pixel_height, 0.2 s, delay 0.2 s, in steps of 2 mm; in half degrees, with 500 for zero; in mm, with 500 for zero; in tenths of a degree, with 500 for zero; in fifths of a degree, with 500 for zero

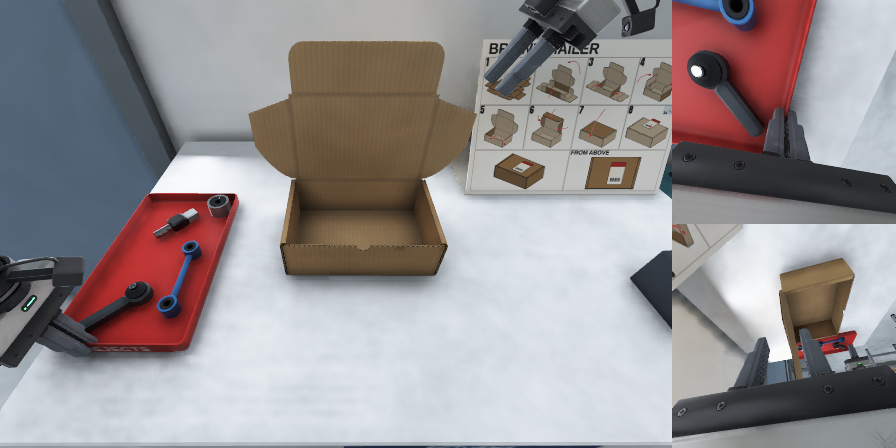R 242 161 460, -50 87 1, -1 0 -100, 38. L -343 400 166, 14 99 0, 0 0 -100, 3. Base. Head 0 45. Camera 1221, 0 71 70, 100 0 0

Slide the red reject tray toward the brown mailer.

R499079530 L079343411500500499526 B500500500
